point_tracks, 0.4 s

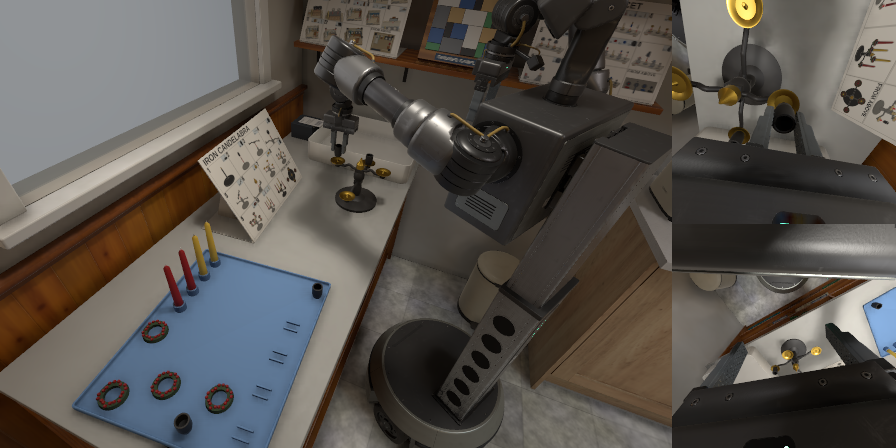R 365 -289 861, -8 76 64, -61 47 -64, 110. L 9 -267 1200, -8 76 64, -92 -30 24, 28. Base. Camera 766, 8 -76 -64
0: (497.6, 57.7, 0.784)
1: (487.5, 102.2, 0.902)
2: (470.1, 115.6, 0.820)
10: (340.7, 114.3, 1.123)
11: (331.4, 145.7, 1.206)
12: (344.0, 149.0, 1.194)
base: (0.000, 0.000, 0.000)

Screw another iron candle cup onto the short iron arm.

0: (497.4, 57.8, 0.783)
1: (487.3, 102.3, 0.902)
2: (469.9, 115.8, 0.819)
10: (340.8, 117.3, 1.131)
11: (332.9, 148.5, 1.213)
12: (342.8, 151.1, 1.204)
